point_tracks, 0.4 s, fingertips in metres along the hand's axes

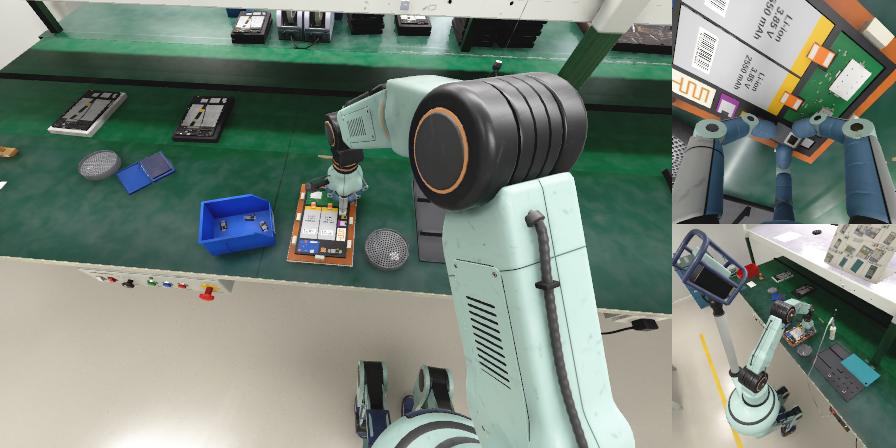R 21 -57 760, 0 52 85, 8 -85 52, 21, tips 0 -18 132, 17 9 132, -16 9 131. Base. Head 5 58. Camera 636, 0 -53 -85
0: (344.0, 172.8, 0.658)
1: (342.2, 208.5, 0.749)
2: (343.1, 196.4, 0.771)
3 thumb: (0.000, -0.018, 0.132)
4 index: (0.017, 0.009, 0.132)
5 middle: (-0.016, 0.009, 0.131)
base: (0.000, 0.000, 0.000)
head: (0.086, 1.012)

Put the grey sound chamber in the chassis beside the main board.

0: (343.9, 173.5, 0.659)
1: (341.9, 210.4, 0.748)
2: (343.0, 195.7, 0.774)
3 thumb: (0.000, -0.023, 0.132)
4 index: (0.022, 0.011, 0.132)
5 middle: (-0.021, 0.011, 0.131)
